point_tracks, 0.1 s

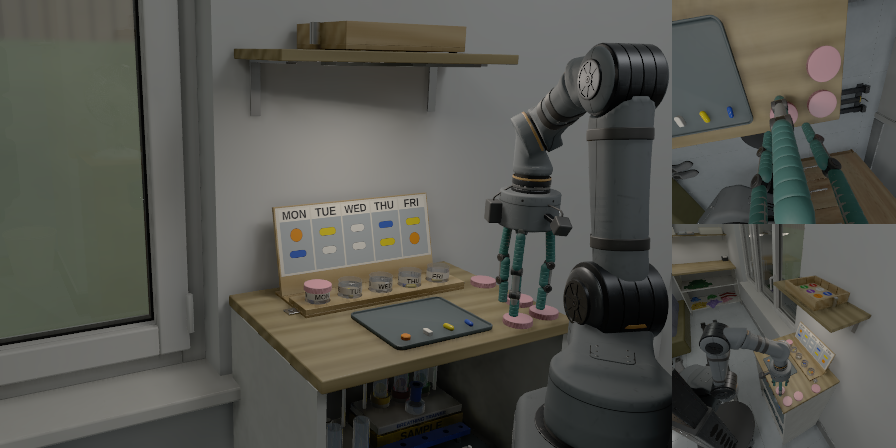R 321 136 1157, -2 97 25, 47 -21 86, 60. Base. Camera 1253, 2 -97 -25
0: (524.9, 234.6, 1.127)
1: (512.9, 307.9, 1.122)
2: (523.6, 293.8, 1.191)
base: (0.000, 0.000, 0.000)

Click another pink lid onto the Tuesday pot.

0: (524.9, 238.6, 1.129)
1: (513.1, 311.9, 1.124)
2: (523.7, 297.6, 1.193)
